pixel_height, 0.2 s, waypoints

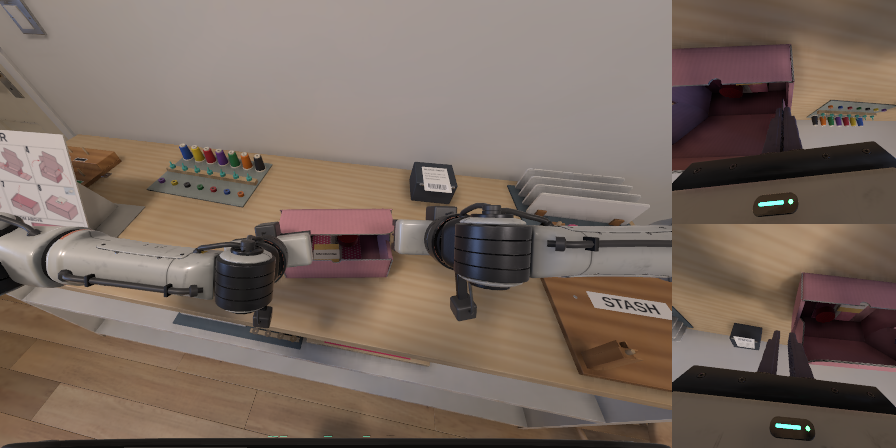R 151 381 318, 0 72 70, -100 -2 3, 16. L -106 415 334, -1 65 76, -99 8 -9, 2. Base. Head 0 49. Camera 539, 0 75 66, 100 0 0

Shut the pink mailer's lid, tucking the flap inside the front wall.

R419216194481476483500 L286234124500500499498 B500500500 E499500
